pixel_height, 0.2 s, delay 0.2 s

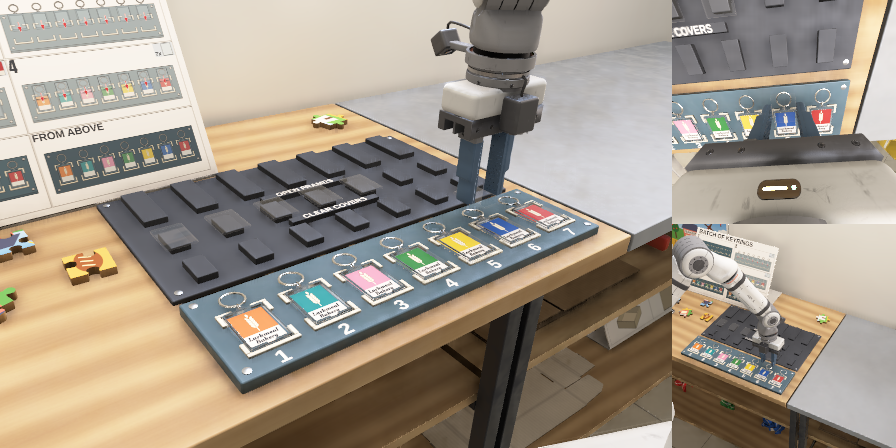R 169 281 618, 0 100 0, 81 0 58, 34. Camera 317, 1 47 88, 100 -2 0

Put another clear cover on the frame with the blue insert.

R505207026500500500499
